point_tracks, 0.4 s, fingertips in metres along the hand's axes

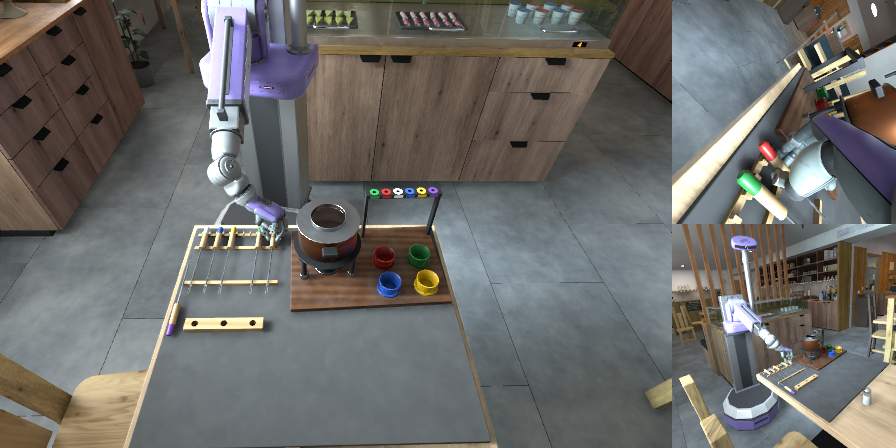R -179 35 1076, -2 88 47, 100 1 3, 9, tips 15 36 122, 24 60 122, 6 60 123, -8 29 71, -16 29 62. Base. Camera 841, 3 -69 -72
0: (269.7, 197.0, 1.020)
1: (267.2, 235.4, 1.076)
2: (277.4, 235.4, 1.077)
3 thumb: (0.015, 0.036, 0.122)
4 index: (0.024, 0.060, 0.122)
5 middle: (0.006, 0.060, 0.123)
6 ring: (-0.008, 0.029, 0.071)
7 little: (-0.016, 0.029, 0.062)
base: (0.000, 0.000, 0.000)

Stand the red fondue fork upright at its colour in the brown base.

0: (268.5, 187.5, 0.996)
1: (267.7, 227.2, 1.052)
2: (274.9, 227.3, 1.053)
3 thumb: (0.017, 0.052, 0.115)
4 index: (0.022, 0.052, 0.120)
5 middle: (0.005, 0.050, 0.118)
6 ring: (-0.008, 0.029, 0.069)
7 little: (-0.015, 0.030, 0.063)
